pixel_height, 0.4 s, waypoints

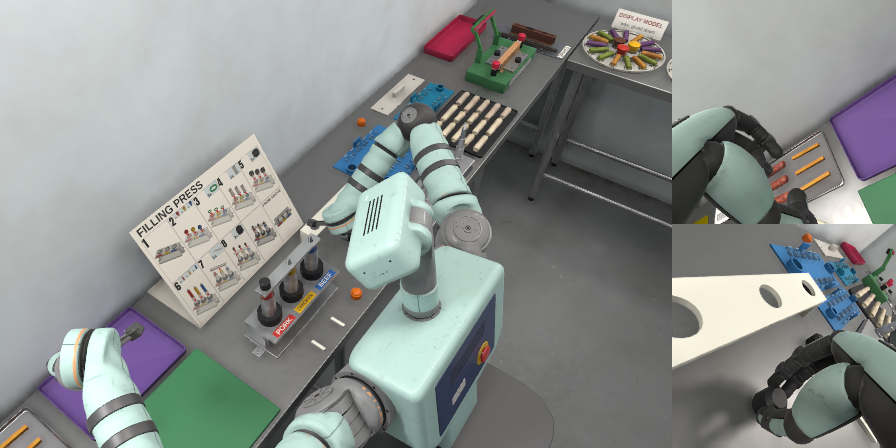R 31 1154 996, 0 100 1, 35 -1 94, 17, tips 13 25 104, 20 54 105, 6 55 105. L -417 847 406, 0 100 0, 94 0 -35, 21, tips 14 -16 90, 14 -62 92, 5 -37 63. Base. Camera 1181, 0 75 67, 100 0 0

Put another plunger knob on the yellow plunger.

R347213106500500500485t501514495i499491498m500492498 L083383334500500500499t500500501m500500500 B500500500
